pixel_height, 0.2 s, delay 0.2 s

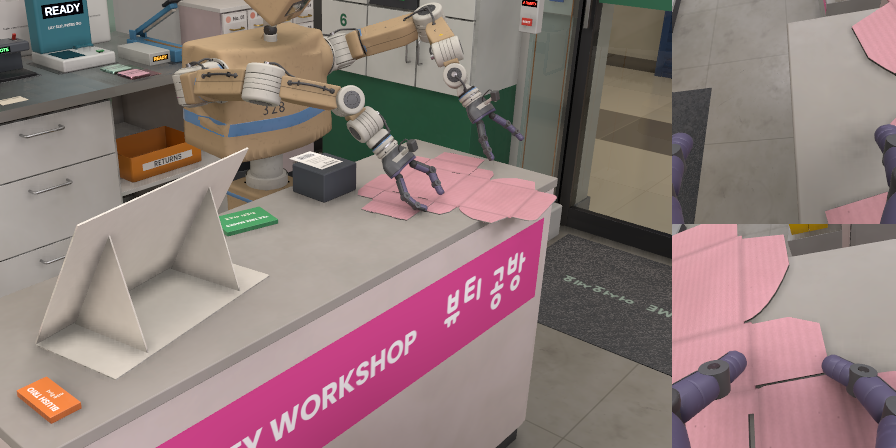R 230 750 1801, 67 68 -28, -61 30 -73, 53, tips 0 -35 146, 0 35 146. L 465 727 2116, 57 72 -40, -68 13 -73, 126, tips 0 73 147, 0 -74 147. Base. Camera 775, 0 41 91, 100 0 0

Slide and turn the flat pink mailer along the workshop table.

R433195022501497500499t500500500i500499501 L477136050512492514500t500501500i500500500 B500500500
